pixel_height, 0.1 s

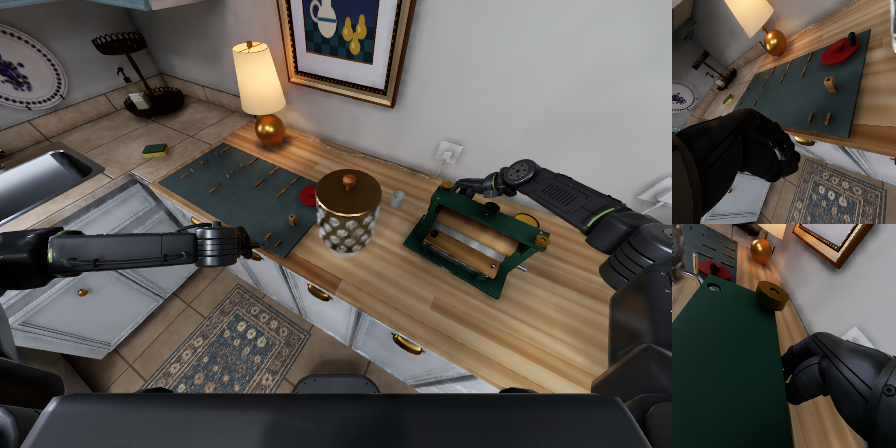R 377 524 493, -18 98 -5, -38 -2 93, 10, tips 13 27 105, 21 51 106, 6 47 106, -8 36 47, -18 35 43. L -238 519 311, 0 100 0, 36 0 -93, 11, tips 12 -25 105, 20 -49 106, 6 -49 105, -8 -36 47, -18 -35 43. Base. Head 0 52. Camera 656, 0 79 61, 100 0 0

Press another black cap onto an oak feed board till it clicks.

R451203125500500500490t502512496i498490497m500498499r500499501l500500500 L246250138500500500489t504482494i498512496m499504499r500500500l500501500 B500500500
